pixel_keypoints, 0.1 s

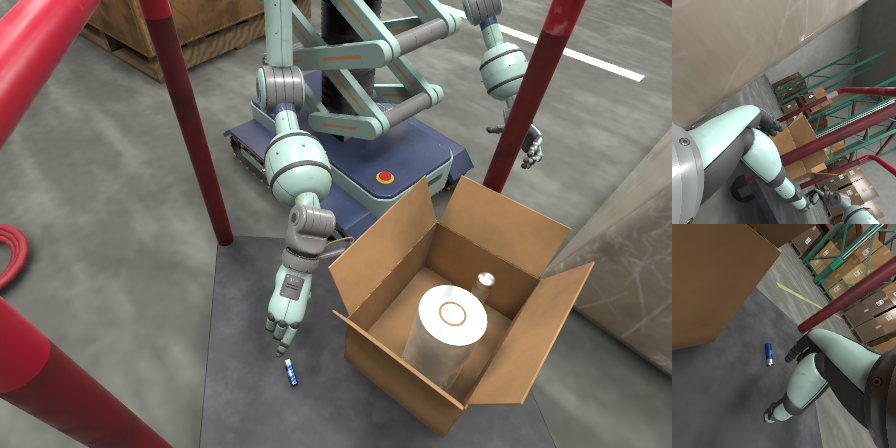R -92 200 773, -22 66 72, -20 69 -70, 54, tips 15 -1 125, 15 94 126, 6 44 74, -10 40 66. L 420 -196 977, -80 30 -52, -57 -64 51, 96, tips 15 12 123, 21 -106 124, 4 -106 125, -13 -107 122. Camera 935, 1 -66 -75

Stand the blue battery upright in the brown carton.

R454600503455640491440676501t500511500i500489500m500500501r500500500 L699363500653358500691397500
